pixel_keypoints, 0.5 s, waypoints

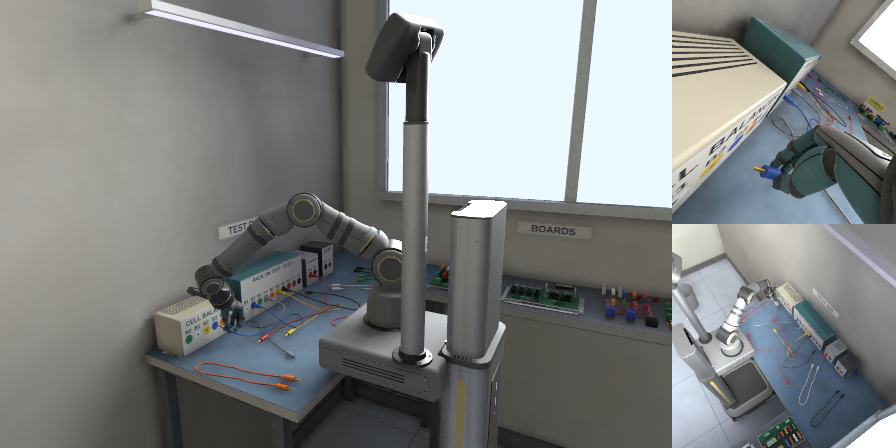R -311 307 1276, -14 95 26, 55 -15 82, 4, tips 6 32 104, 19 46 106, 3 52 106. Base. Camera 625, -2 -98 -22

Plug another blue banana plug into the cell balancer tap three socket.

R403613488401671487403668483t507518493i497487495m500493497 B500500500
